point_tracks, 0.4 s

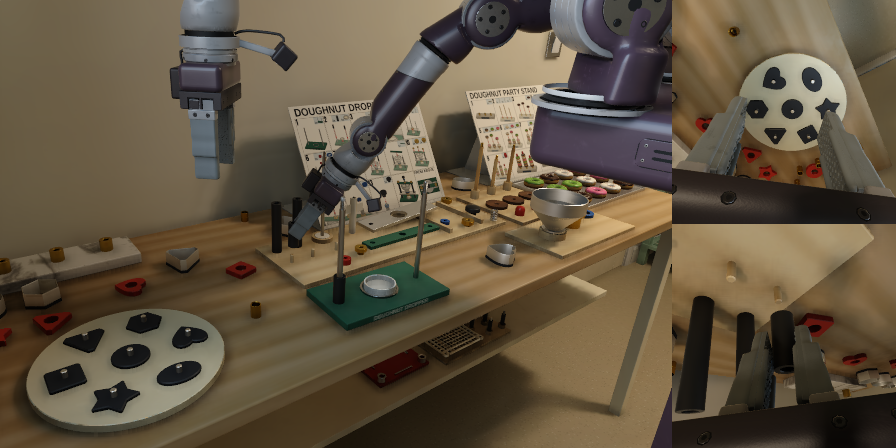R -73 8 1002, -58 74 34, -6 38 -92, 20. L -154 -80 659, -4 92 38, -7 38 -92, 61. Base. Camera 480, 3 -92 -38
0: (333.5, 179.9, 0.961)
1: (299.0, 223.3, 1.021)
2: (296.3, 231.3, 0.984)
10: (210.0, 62.2, 0.613)
11: (205.3, 169.0, 0.622)
12: (223.4, 152.2, 0.696)
base: (0.000, 0.000, 0.000)

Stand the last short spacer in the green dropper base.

0: (364.7, 138.7, 0.912)
1: (326.9, 188.1, 0.968)
2: (325.9, 194.1, 0.937)
10: (210.4, 62.0, 0.613)
11: (205.6, 168.9, 0.621)
12: (223.6, 152.0, 0.696)
